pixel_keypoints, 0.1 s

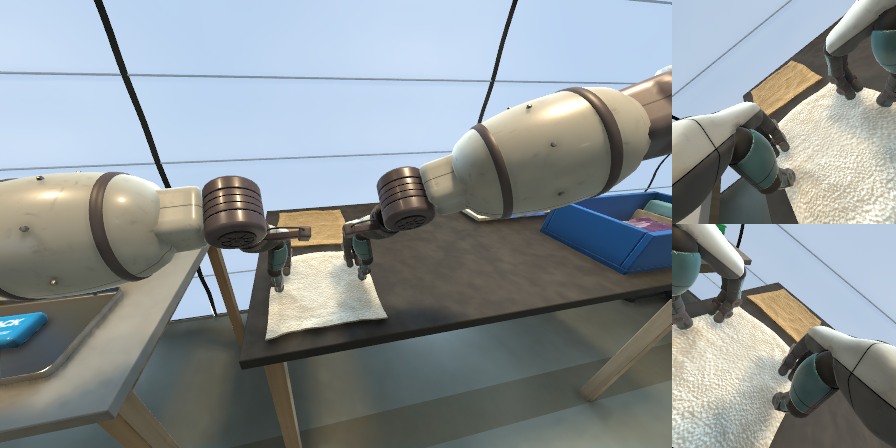R 54 107 564, 1 88 48, -35 -45 82, 31, tips 21 32 153, 30 84 155, 6 84 155. L -130 125 531, 0 88 47, 5 47 -88, 31, tips 21 -32 153, 30 -84 154, 5 -84 155. Base. Head -11 29. Camera 407, 0 -88 -48

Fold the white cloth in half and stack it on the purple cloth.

R522509513525580507515559517t500500500i500500500m500500500 L439521514443597508447572518t500500500i500500500m500500500 B500500500 E500500
